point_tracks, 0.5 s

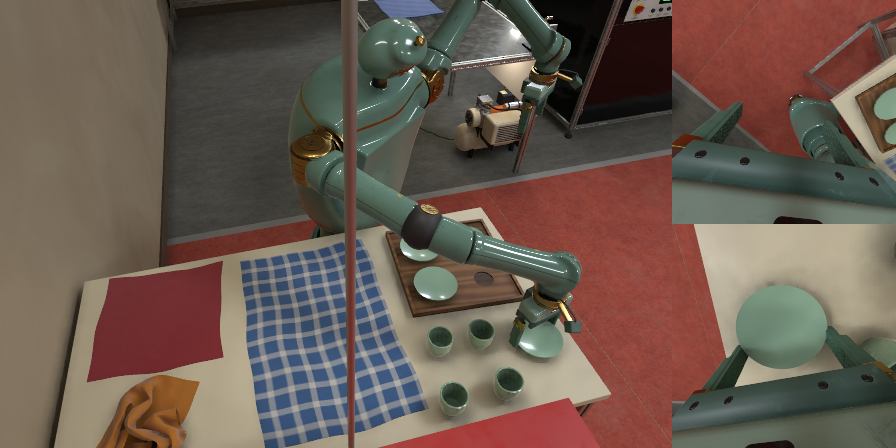R 459 248 1103, 3 72 69, -88 35 -32, 106. L 563 -303 1372, 3 72 69, -64 54 -55, 110. Base. Camera 1774, -2 -72 -69
0: (546.4, 297.7, 1.020)
1: (552.1, 318.4, 1.123)
2: (511.6, 341.0, 1.083)
10: (540.8, 79.6, 1.290)
11: (520.0, 128.0, 1.337)
12: (538.6, 109.1, 1.408)
base: (0.000, 0.000, 0.000)

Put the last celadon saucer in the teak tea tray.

0: (547.9, 293.0, 1.010)
1: (552.0, 315.2, 1.112)
2: (514.4, 336.1, 1.074)
10: (540.8, 79.6, 1.290)
11: (520.0, 128.0, 1.337)
12: (538.6, 109.0, 1.408)
